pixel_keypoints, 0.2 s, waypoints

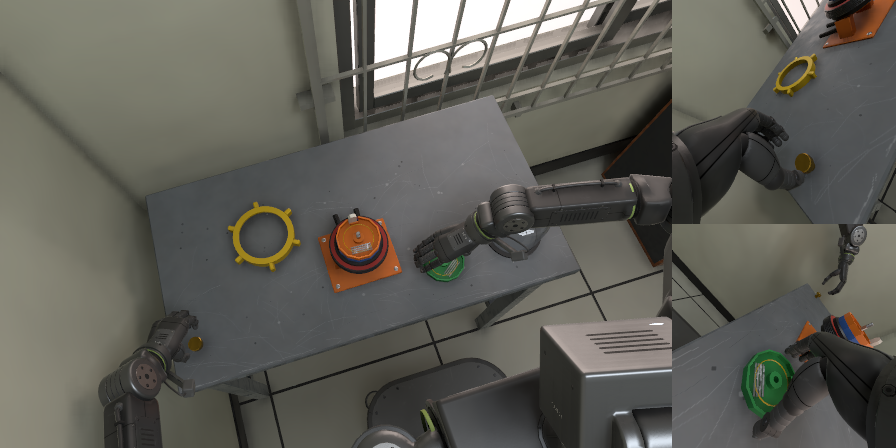R 227 73 1056, 0 30 95, -93 35 -12, 81, tips 12 -15 101, 17 90 104, 3 94 103, -11 94 100, -23 92 83. L -283 224 977, 6 36 93, -11 93 -36, 44, tips 13 -11 104, 18 -68 105, 3 -68 105, -11 -68 102, -23 -70 92. Base. Camera 1044, -6 -37 -93

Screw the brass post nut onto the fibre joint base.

R620531508627541507586565508t500510504i501495501m500490502r500490502l500494504 L330656500350700499357645501t500500500i500500500m500500499r500500500l500500500 B500500500
